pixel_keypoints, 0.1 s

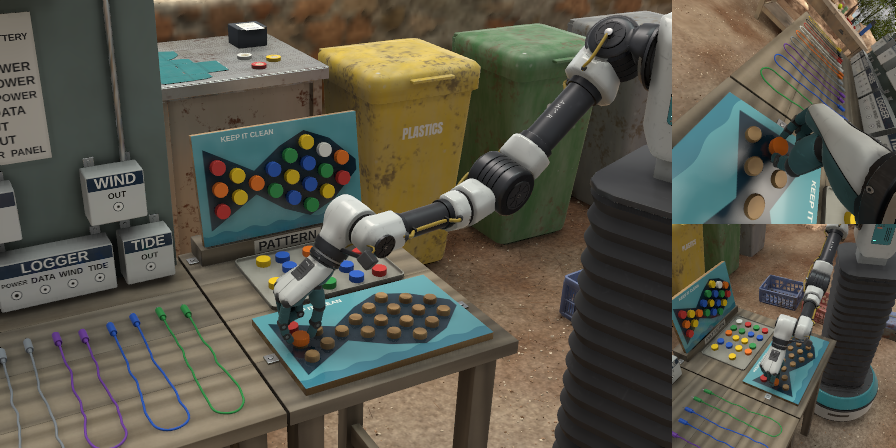R -63 194 1461, 0 90 44, -89 20 -41, 14, tips 16 27 124, 16 67 125, 6 45 63, -10 43 56, -22 42 51. Base. Camera 850, 1 -90 -44

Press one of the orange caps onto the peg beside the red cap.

R463577502473661502454668501t499497500i500503500m500500501r500500500l501500500 B500500500
